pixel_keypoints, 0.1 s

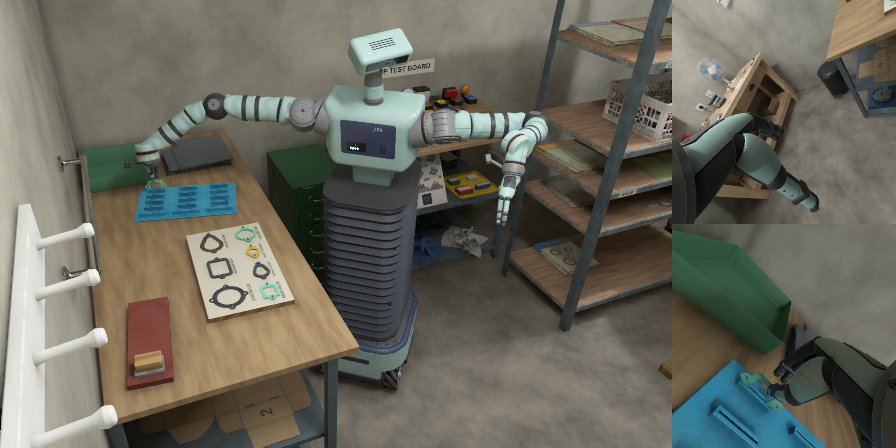R -690 -178 2201, -3 76 64, -17 -64 75, 12, tips 13 27 105, 18 51 106, 4 51 105. L 487 -31 1714, -1 84 55, 28 -52 81, 81, tips 13 10 103, 18 -89 104, 3 -89 105. Base. Camera 1126, 1 -84 -54

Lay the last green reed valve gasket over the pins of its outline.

R314391502319433503319428500t500506500i500494500m500495500 L670429500664470500662496500 B500500500
